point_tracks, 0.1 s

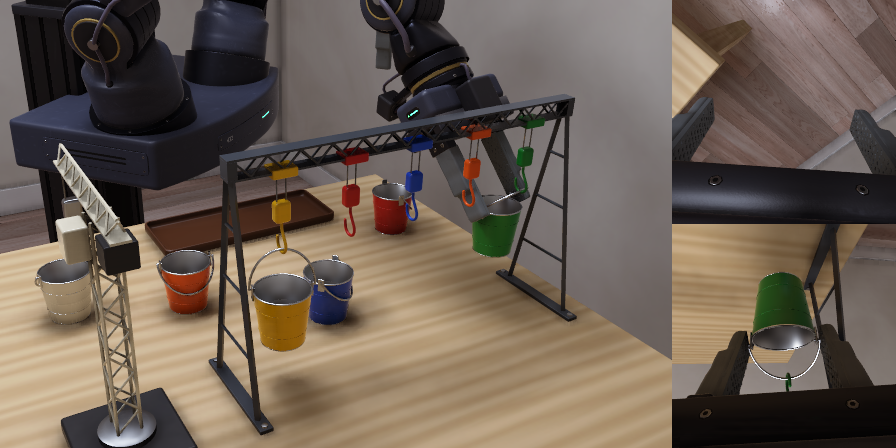R 159 -25 762, 41 91 -9, 74 -28 61, 56. L 86 -252 1118, -2 89 45, 33 -41 85, 110. Camera 426, 2 -90 -44
0: (444.4, 90.0, 0.773)
1: (471.4, 208.2, 0.739)
2: (518.2, 188.6, 0.786)
10: (399.2, -36.8, 1.064)
11: (405.5, 40.1, 1.173)
12: (381.7, 60.0, 1.063)

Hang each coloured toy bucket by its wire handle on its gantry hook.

0: (449.9, 98.6, 0.768)
1: (478.3, 217.5, 0.736)
2: (523.2, 198.0, 0.780)
10: (399.1, -36.8, 1.064)
11: (405.5, 40.1, 1.173)
12: (381.7, 59.9, 1.063)
